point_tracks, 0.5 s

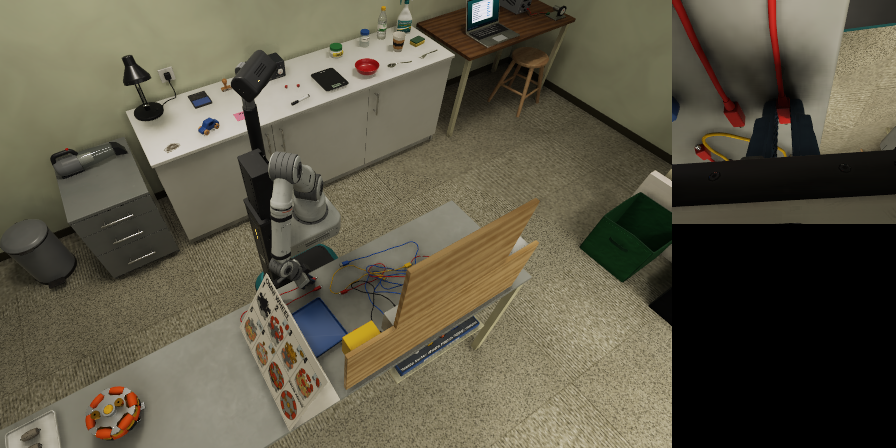R -103 229 1689, 44 34 83, -50 -68 54, 11. Base. Camera 1481, -1 -62 -78
0: (294.7, 271.8, 1.589)
1: (311.6, 281.6, 1.681)
2: (308.1, 275.9, 1.697)
base: (0.000, 0.000, 0.000)

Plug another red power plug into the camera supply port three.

0: (293.7, 263.0, 1.522)
1: (310.5, 273.2, 1.616)
2: (308.2, 269.4, 1.627)
